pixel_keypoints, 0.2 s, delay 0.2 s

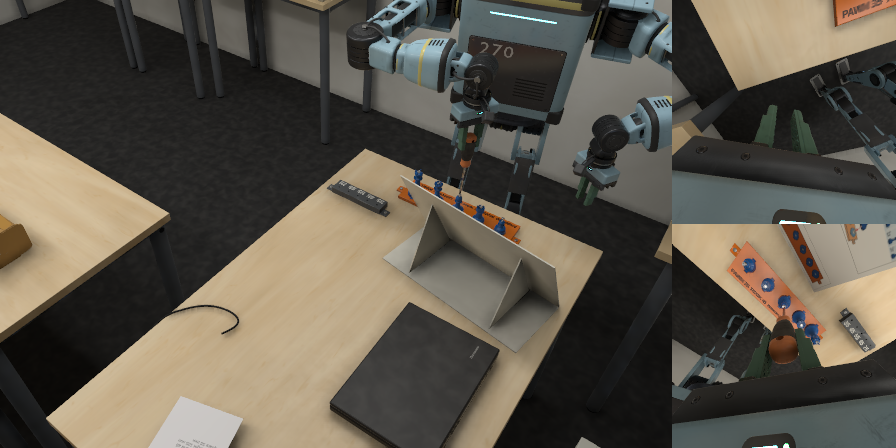R 349 -212 1542, 1 73 68, -93 26 -27, 32. L 669 -72 1580, -1 72 69, -39 -64 66, 21. Base. Camera 1898, 0 -73 -69

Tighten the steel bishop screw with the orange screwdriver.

R638321501635380496627380507 L760406500 B500500500
